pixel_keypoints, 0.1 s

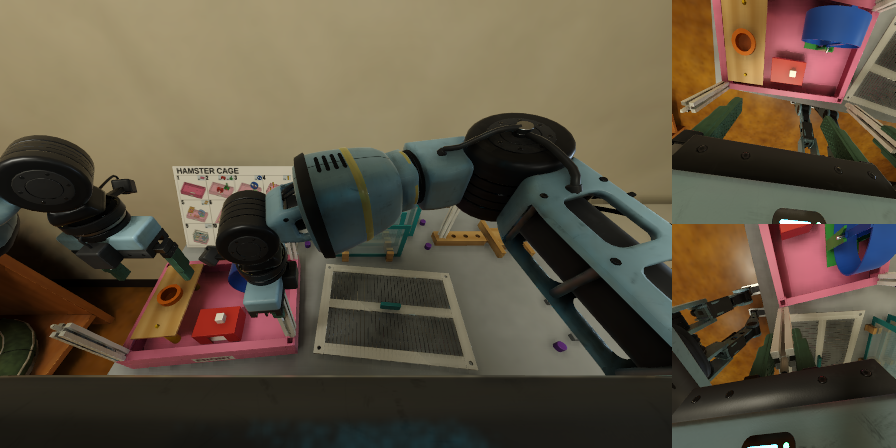R -108 151 425, -1 71 71, -8 -71 70, 24. L -332 89 408, 1 71 71, 100 0 -1, 110. Base. Head 0 45. Camera 1436, 0 -71 -71

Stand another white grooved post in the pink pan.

R426576531439633545440618505 L272502500 B500500500 E499500
